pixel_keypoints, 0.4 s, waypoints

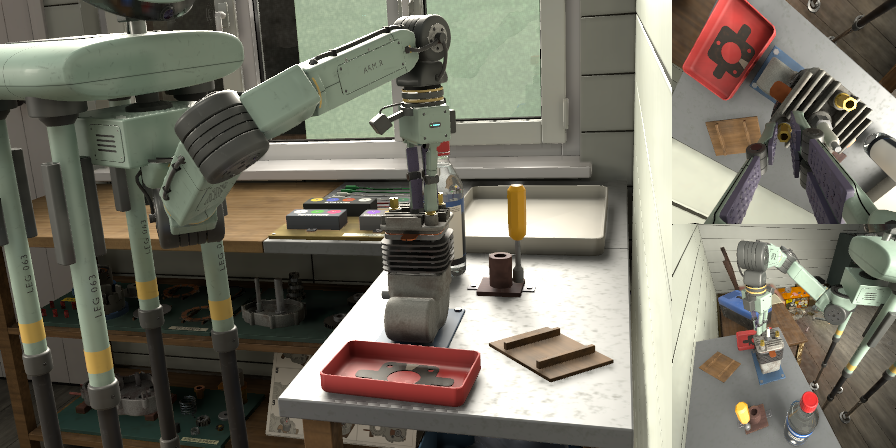R 144 -41 1273, 7 96 26, -29 -23 93, 14. Base. Camera 536, -8 -96 -26

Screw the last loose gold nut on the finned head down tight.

R587347503587462507594456499 B500500500
